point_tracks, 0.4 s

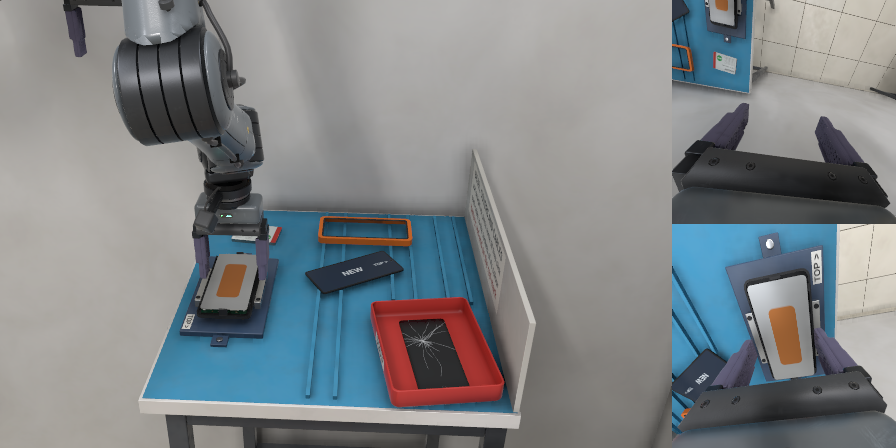R -160 70 1099, -1 87 49, -100 -3 3, 81. L -366 -287 1146, -2 87 49, -100 -3 3, 94. Base. Camera 655, 2 -87 -49
0: (227.8, 199.4, 1.040)
1: (264.8, 268.4, 1.097)
2: (200.8, 266.5, 1.100)
10: (100.1, -29.2, 1.087)
11: (76.5, 46.8, 1.147)
12: (145.5, 48.6, 1.144)
base: (0.000, 0.000, 0.000)

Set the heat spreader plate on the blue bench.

0: (226.1, 206.4, 1.047)
1: (262.8, 274.6, 1.105)
2: (199.2, 272.6, 1.107)
10: (100.4, -29.0, 1.087)
11: (76.9, 47.0, 1.147)
12: (145.9, 48.8, 1.144)
